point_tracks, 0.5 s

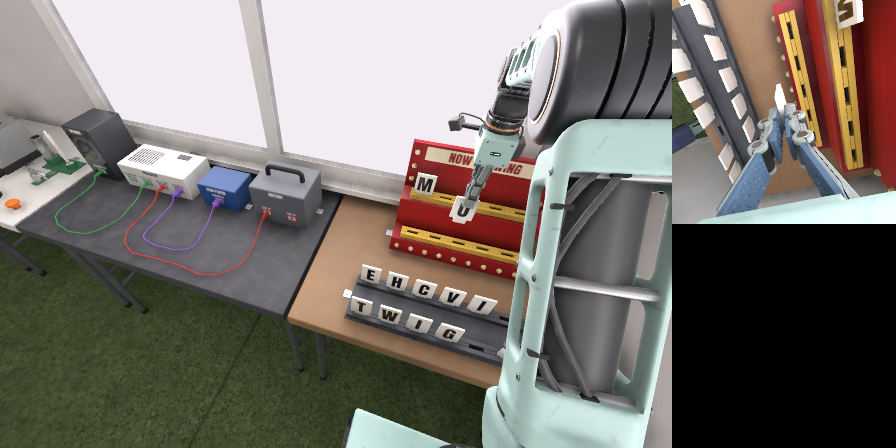R 313 -60 700, 0 68 73, 32 -69 65, 5. Base. Camera 751, 0 -68 -74
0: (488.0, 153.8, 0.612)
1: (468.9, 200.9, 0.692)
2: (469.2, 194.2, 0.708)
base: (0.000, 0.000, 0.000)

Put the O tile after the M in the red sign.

0: (472.5, 129.0, 0.681)
1: (456.7, 173.6, 0.763)
2: (457.1, 169.0, 0.776)
